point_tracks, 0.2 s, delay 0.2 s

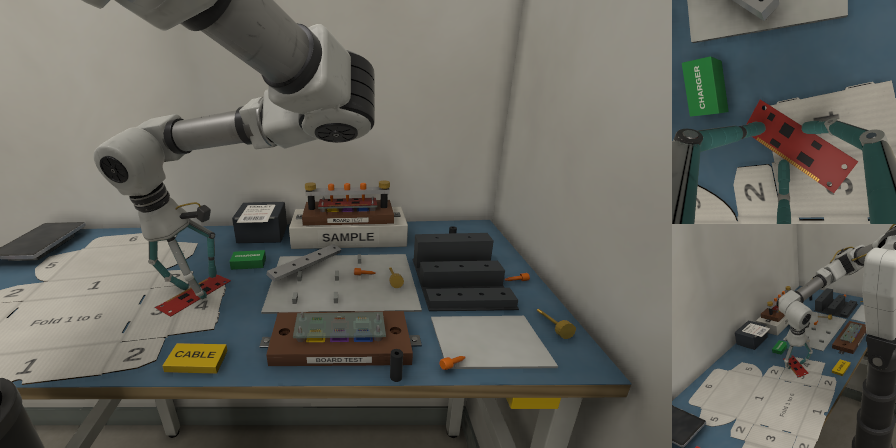R -283 124 781, 18 79 58, -55 57 -61, 53, tips 0 -33 199, 29 16 199, -29 16 199. Base. Camera 435, -4 -91 -41
0: (173.4, 238.6, 0.711)
1: (211.6, 271.6, 0.803)
2: (184.5, 295.3, 0.759)
3: (0.000, -0.033, 0.199)
4: (0.029, 0.016, 0.199)
5: (-0.029, 0.016, 0.199)
base: (0.000, 0.000, 0.000)

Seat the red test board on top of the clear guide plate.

0: (173.6, 239.0, 0.711)
1: (207.3, 275.8, 0.796)
2: (189.8, 291.2, 0.767)
3: (0.000, -0.022, 0.197)
4: (0.016, 0.009, 0.196)
5: (-0.015, 0.008, 0.196)
